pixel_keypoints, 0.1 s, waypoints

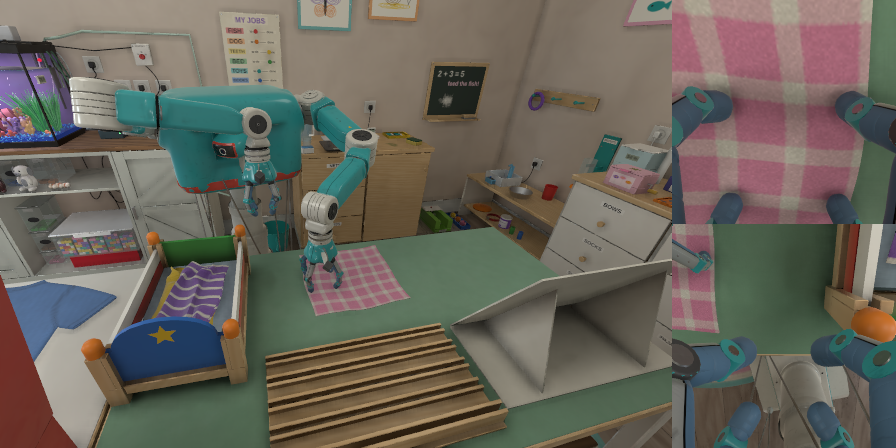R -191 -42 802, 0 91 41, -86 -21 47, 46, tips 0 -30 123, 29 0 123, 0 30 123, -30 0 123. L -40 147 826, -1 86 50, -52 43 -74, 79, tips 0 46 123, 46 0 123, 0 -47 123, -48 0 123. Base. Camera 546, 3 -87 -50

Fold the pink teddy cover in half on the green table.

R423409503439480500418474505t500500500i500500500m500500500r500500500 L484521499475591502493564495t500494500i494500500m500506500r506500500 B500500500
